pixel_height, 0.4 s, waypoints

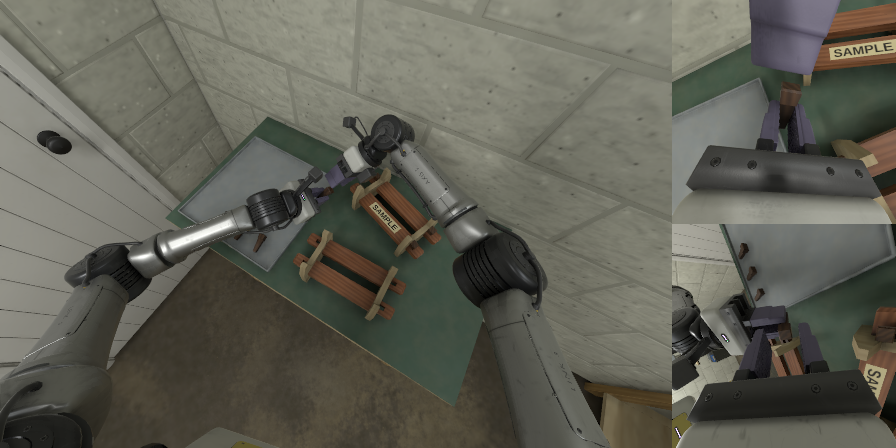R 4 528 385, -68 72 -11, 57 62 55, 36. L -44 577 361, 59 59 55, 47 31 -83, 15. Base. Head 15 64. Camera 701, 0 90 44, 100 0 0

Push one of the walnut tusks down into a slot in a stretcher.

R328184151501500499500 L318196123500500500486 B500500500 E499500
